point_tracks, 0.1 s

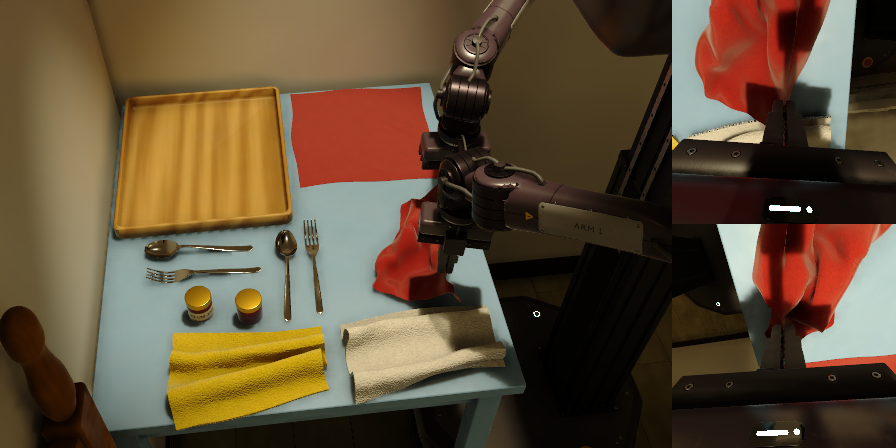R 196 -61 1347, -5 66 75, -100 2 -8, 2. L 180 66 1235, -4 66 75, 99 12 -5, 2. Base. Camera 1039, 0 -66 -75
0: (455.5, 138.8, 1.257)
1: (450.6, 188.8, 1.348)
2: (438.4, 189.0, 1.346)
10: (456.9, 214.3, 1.145)
11: (451.6, 264.0, 1.235)
12: (438.2, 262.4, 1.236)
base: (0.000, 0.000, 0.000)

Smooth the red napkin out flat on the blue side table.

0: (446.9, 118.5, 1.234)
1: (440.5, 171.1, 1.324)
2: (427.2, 171.1, 1.321)
10: (454.4, 195.4, 1.118)
11: (446.6, 247.7, 1.208)
12: (431.7, 246.5, 1.207)
